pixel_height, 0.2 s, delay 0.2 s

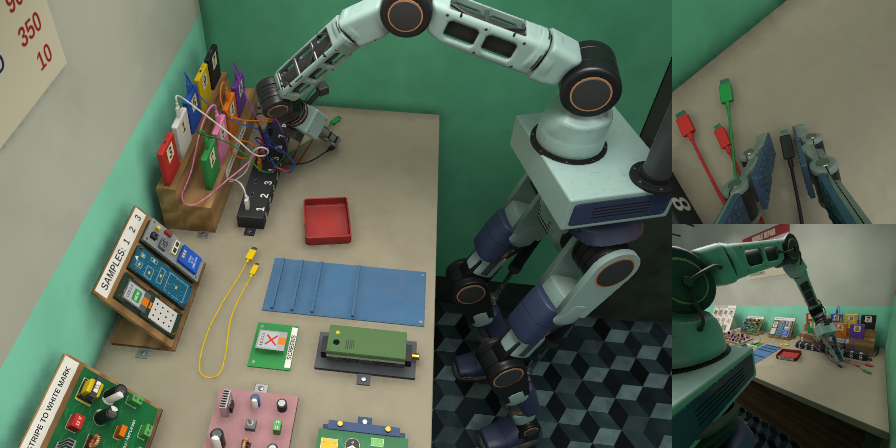R -16 1002 1302, 40 76 51, 78 0 -63, 22. Base. Camera 1044, 0 71 71, 100 0 0

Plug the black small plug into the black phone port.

R328140032500500500500 B500500500
